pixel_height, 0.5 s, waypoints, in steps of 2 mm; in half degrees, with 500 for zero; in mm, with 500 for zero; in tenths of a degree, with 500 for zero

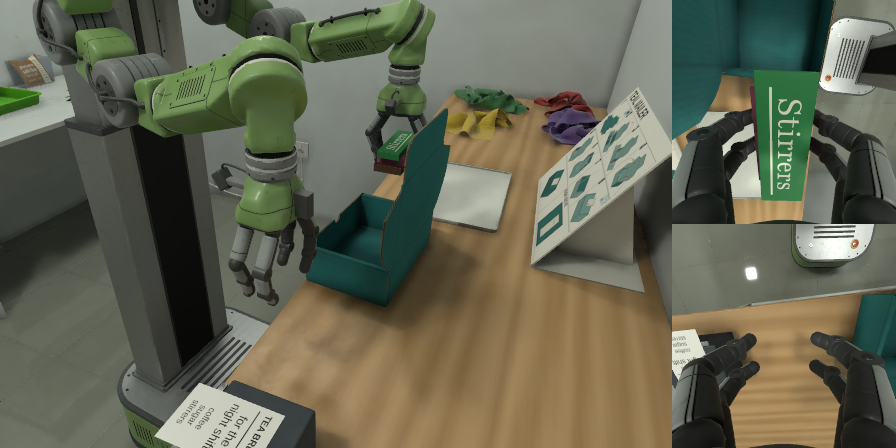R -71 375 496, 0 100 0, 47 0 88, 60, tips 19 -38 147, 18 38 147, -18 38 147, -18 -38 146. L 133 364 895, 0 100 0, -92 0 40, 52, tips 18 34 146, 18 -34 146, -18 -34 146, -18 34 146. Base. Camera 1317, 1 51 86, 100 -2 0

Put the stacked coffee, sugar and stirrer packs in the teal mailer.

R277274471500500500499t500501500i500500500m500500500r500500500 L385160480499498500485t500490498i500514497m500514497r500485497 B500500500
